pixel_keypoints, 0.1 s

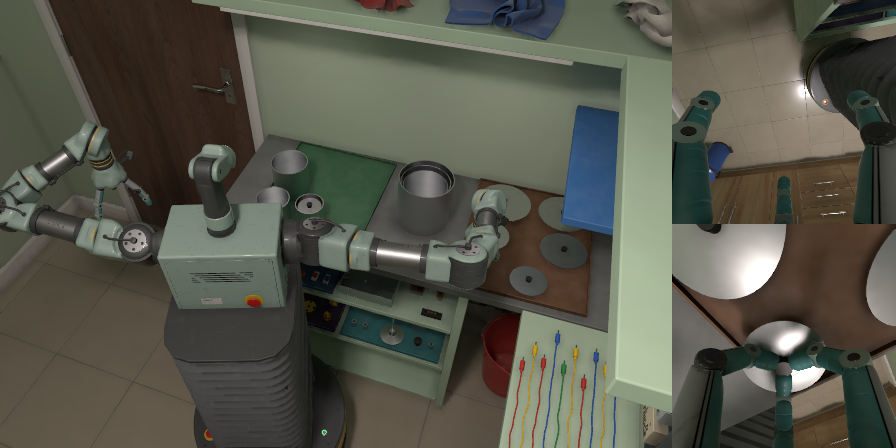R 418 107 1665, 3 68 74, 9 73 -67, 12, tips 0 -15 131, 12 7 131, -12 7 131. L -633 -64 1633, 3 68 74, 100 -2 -2, 142, tips 0 82 147, 71 -41 147, -71 -41 147. Base. Camera 1351, -3 -68 -74

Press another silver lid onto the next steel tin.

R636482480629521479631528484t500512492i484491486m516491486 L272421500 B500500500
